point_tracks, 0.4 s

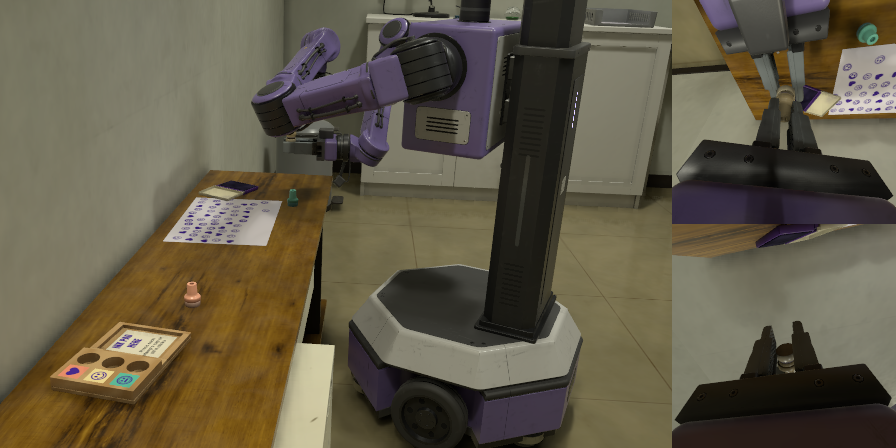R -121 -197 1691, -100 -3 -1, 0 34 -94, 24. L -110 -245 1673, -35 83 43, -35 31 -89, 15. Base. Camera 502, 3 -94 -34
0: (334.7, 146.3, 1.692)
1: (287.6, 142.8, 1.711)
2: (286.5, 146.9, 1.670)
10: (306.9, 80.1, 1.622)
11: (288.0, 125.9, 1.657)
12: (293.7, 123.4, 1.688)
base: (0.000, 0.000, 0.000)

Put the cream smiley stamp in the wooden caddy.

0: (334.7, 146.2, 1.692)
1: (287.3, 143.8, 1.700)
2: (286.8, 145.7, 1.681)
10: (306.6, 87.1, 1.626)
11: (289.0, 132.0, 1.669)
12: (292.3, 130.5, 1.687)
base: (0.000, 0.000, -0.001)
